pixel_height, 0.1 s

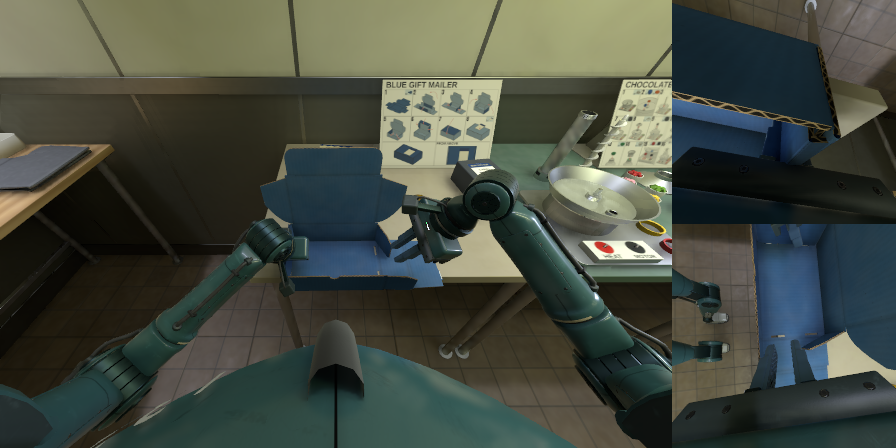R 134 404 313, -44 88 18, -14 -27 95, 20. L -117 495 376, -1 86 51, -100 0 -2, 9. Base. Head 0 46. Camera 515, 0 72 70, 100 0 0

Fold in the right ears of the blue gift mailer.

R412266108501479493480 L290253019500500500491 B500500500
